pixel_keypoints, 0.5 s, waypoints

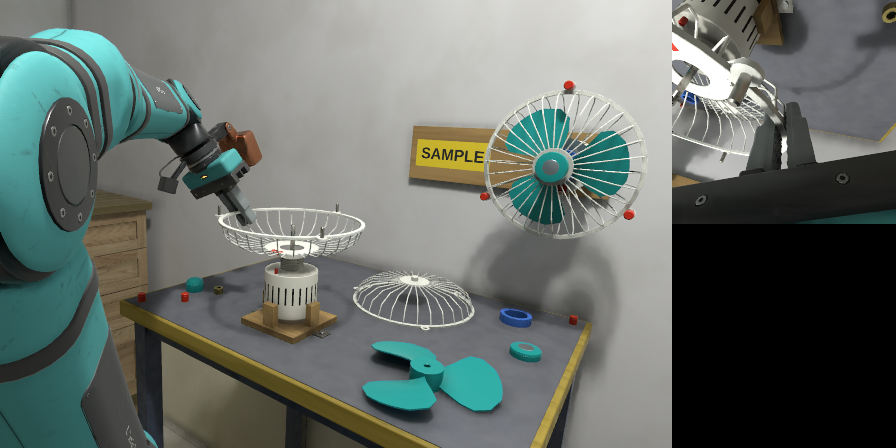R -165 -13 834, 49 78 39, -80 22 56, 7. Camera 1185, 6 -98 -20

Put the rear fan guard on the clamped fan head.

R372415503414493504408497500
